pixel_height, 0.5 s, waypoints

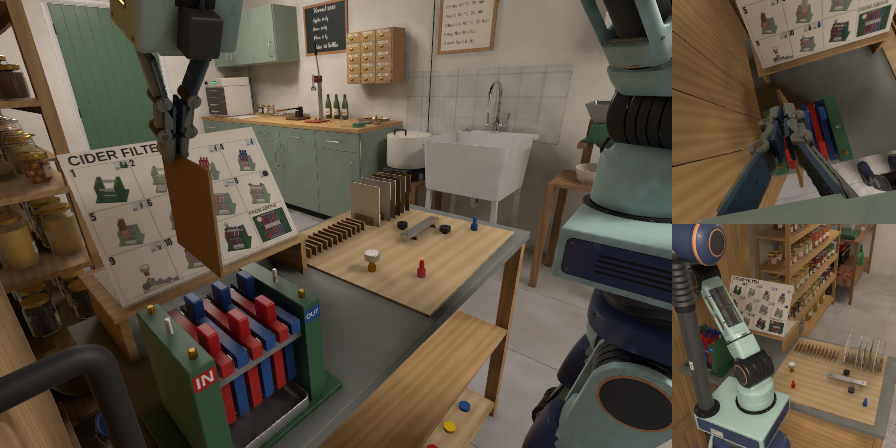R -195 64 432, -37 85 38, 70 -1 71, 3. Base. Camera 486, -2 38 93, 100 4 0

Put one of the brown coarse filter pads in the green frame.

R149190376500499501498 B500500500
